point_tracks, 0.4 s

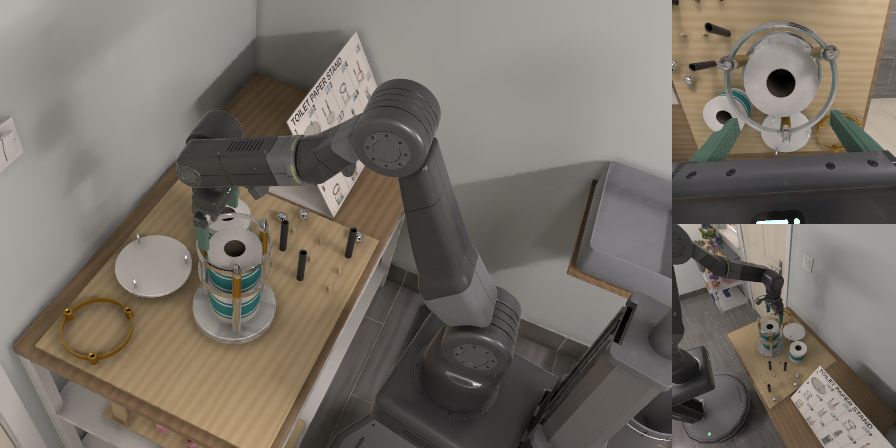R -228 -3 1312, -11 63 77, -36 69 -63, 110. Base. Camera 2066, 11 -63 -76
0: (216.3, 179.1, 1.220)
1: (232.7, 199.0, 1.352)
2: (201.4, 245.2, 1.271)
base: (0.000, 0.000, 0.000)

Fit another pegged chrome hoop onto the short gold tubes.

0: (217.0, 188.3, 1.240)
1: (233.1, 206.9, 1.373)
2: (202.4, 252.9, 1.292)
